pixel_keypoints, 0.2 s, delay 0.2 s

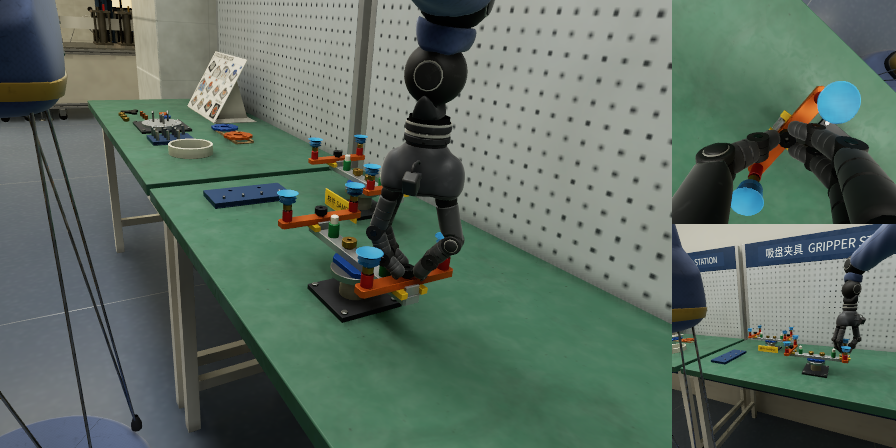R 108 57 717, -6 92 38, -91 -21 36, 9, tips 0 -16 176, 15 14 177, -15 17 177. Base. Camera 446, 6 -92 -38

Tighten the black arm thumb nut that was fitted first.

R582437499584564487560548511t500492500i500508501m500508500 B500500500
